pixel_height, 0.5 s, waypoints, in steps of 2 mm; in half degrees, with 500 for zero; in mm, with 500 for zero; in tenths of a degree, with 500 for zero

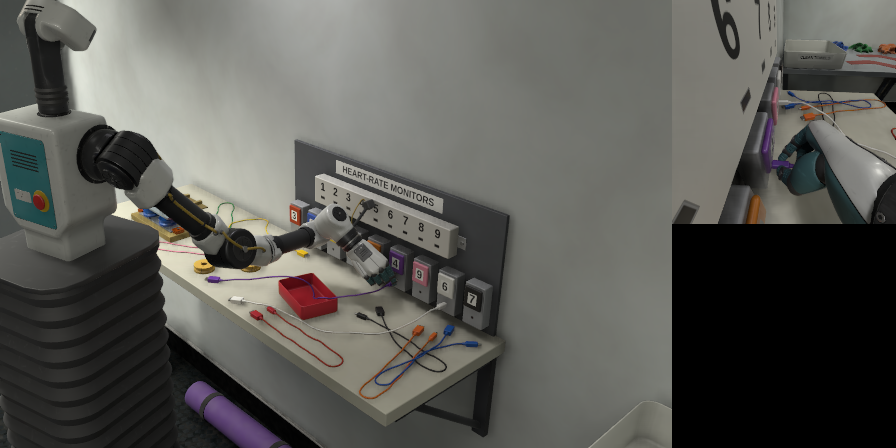R 152 913 1695, 49 83 27, 46 2 -89, 0, tips 11 40 122, 16 59 125, 7 45 63, -10 43 56, -22 41 51. Base. Camera 1829, 0 41 91, 100 -1 0

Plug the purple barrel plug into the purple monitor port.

R391277459502500499500t507527487i507469485m500499500r500500500l501500500 B500500500
